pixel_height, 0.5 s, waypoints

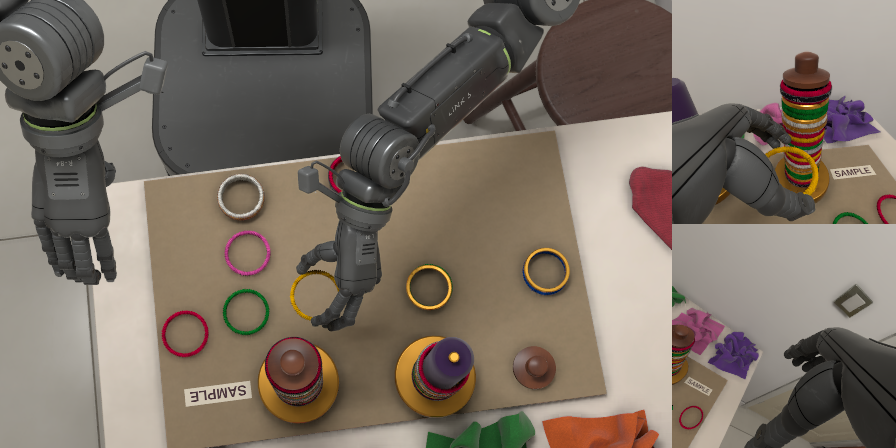R -207 902 236, 0 100 0, 2 0 -100, 81, tips 13 -10 103, 18 89 104, 3 90 105, -11 90 102, -24 88 86. L -19 1198 223, -57 78 -26, -35 6 93, 57, tips 13 -6 105, 20 -72 106, 5 -77 106, -8 -35 50, -17 -34 45. Camera 1370, 1 97 25, 100 -1 0

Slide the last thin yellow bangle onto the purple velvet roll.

R105220468500500500500 L394320251500477500485t500495500i500499500m500505500r500500500l500500500
